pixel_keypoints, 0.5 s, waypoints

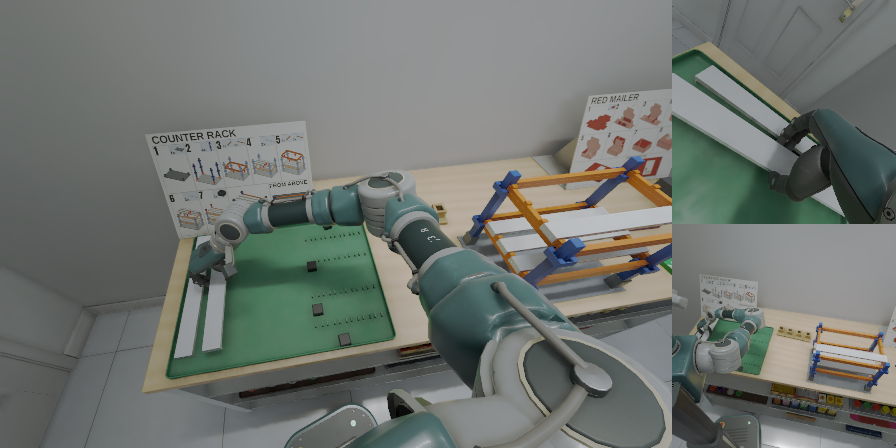R -311 144 690, 0 63 78, -98 15 -13, 35, tips 15 22 124, 23 72 125, 7 72 125, -10 42 56, -22 41 51. Base. Head -26 51. Camera 1532, 0 -63 -78

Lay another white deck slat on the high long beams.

R364532461391570464375573468t501513497i499494499m500493498r500500500l501499501 B500500500
